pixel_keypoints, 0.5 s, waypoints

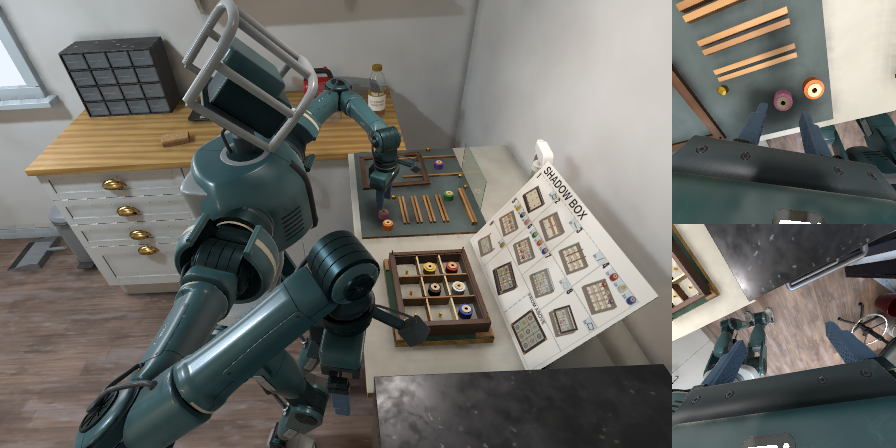R 18 199 562, 5 74 67, -17 67 -72, 110. L 145 -72 1200, 4 74 67, -47 61 -64, 45. Base. Camera 834, -5 -74 -67

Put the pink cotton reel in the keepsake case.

R509634500 L548434529542490527551471526 B500500500
